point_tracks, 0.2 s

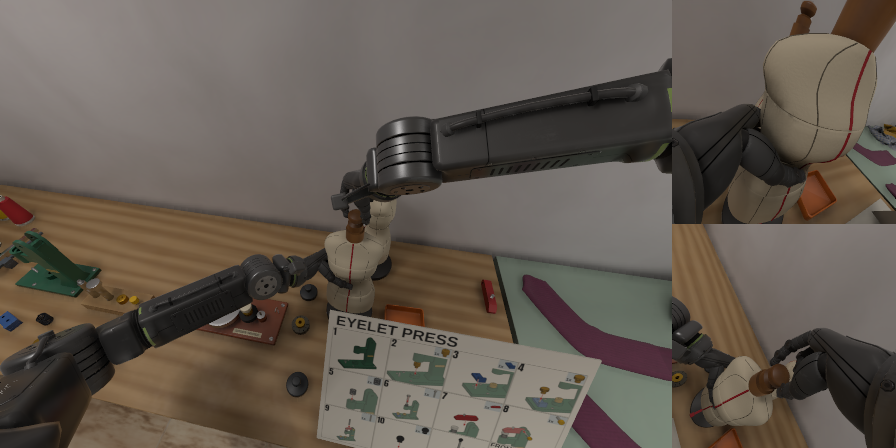R 35 -17 489, 1 67 74, -33 -69 64, 8, tips 0 23 105, 26 50 105, 5 38 59, -9 35 52, -18 34 46. L 34 110 620, 86 48 19, -24 70 -67, 58, tips 12 -7 105, 17 -81 107, 3 -74 106, -11 -76 103, -23 -76 91. Base. Camera 709, 0 -69 -73
0: (358.6, 156.0, 0.400)
1: (357.9, 219.0, 0.480)
2: (351.9, 208.4, 0.498)
3: (0.000, 0.023, 0.105)
4: (0.026, 0.050, 0.105)
5: (0.005, 0.038, 0.059)
6: (-0.009, 0.035, 0.052)
7: (-0.018, 0.034, 0.046)
10: (303.2, 247.4, 0.597)
11: (346.4, 286.7, 0.593)
12: (353.6, 258.2, 0.646)
13: (0.012, -0.007, 0.105)
14: (0.017, -0.081, 0.107)
15: (0.003, -0.074, 0.106)
16: (-0.011, -0.076, 0.103)
17: (-0.023, -0.076, 0.091)
base: (0.000, 0.000, 0.000)

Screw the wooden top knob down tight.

0: (358.5, 156.0, 0.401)
1: (356.9, 217.5, 0.483)
2: (352.7, 209.9, 0.496)
3: (0.011, 0.032, 0.103)
4: (0.019, 0.042, 0.102)
5: (0.005, 0.038, 0.058)
6: (-0.009, 0.035, 0.051)
10: (303.5, 247.2, 0.597)
11: (347.4, 283.5, 0.599)
12: (353.1, 260.7, 0.641)
13: (0.014, -0.035, 0.100)
14: (0.018, -0.077, 0.108)
15: (0.003, -0.065, 0.105)
16: (-0.011, -0.072, 0.103)
